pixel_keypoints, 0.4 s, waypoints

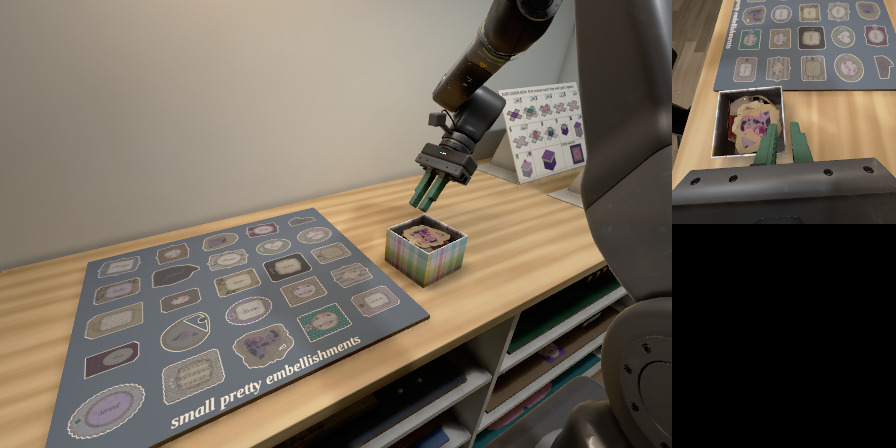R 174 -43 669, -53 85 7, -55 -40 73, 16. Base. Camera 403, -1 -87 -49

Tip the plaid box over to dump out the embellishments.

R611413520 B500500500
